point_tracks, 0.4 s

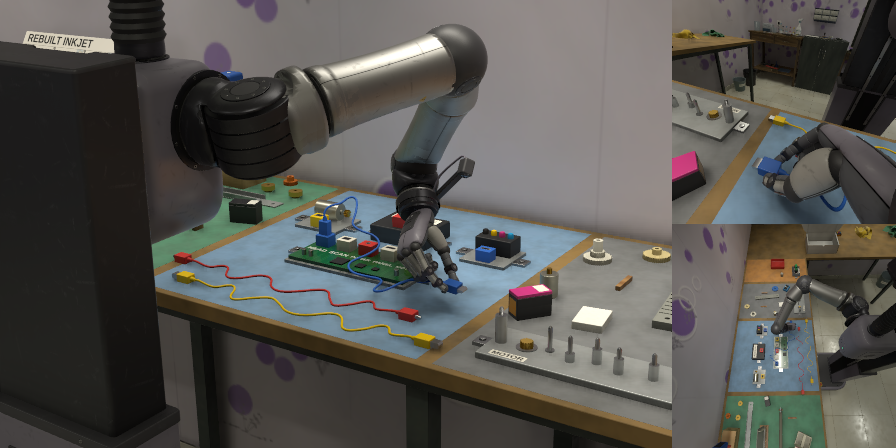R 158 83 1510, 55 83 -11, -65 34 -68, 6, tips 13 25 104, 13 52 106, 5 36 56, -8 34 50. Base. Camera 611, -3 -95 -32
0: (399.3, 211.2, 1.523)
1: (451.0, 277.4, 1.519)
2: (440.5, 284.2, 1.501)
3: (0.013, 0.025, 0.104)
4: (0.013, 0.052, 0.106)
5: (0.005, 0.036, 0.056)
6: (-0.008, 0.034, 0.050)
base: (0.000, 0.000, 0.000)

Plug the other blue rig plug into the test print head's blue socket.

0: (424.0, 163.6, 1.521)
1: (462.2, 235.7, 1.541)
2: (451.2, 241.6, 1.534)
3: (0.014, 0.031, 0.103)
4: (0.014, 0.046, 0.104)
5: (0.005, 0.037, 0.055)
6: (-0.008, 0.035, 0.050)
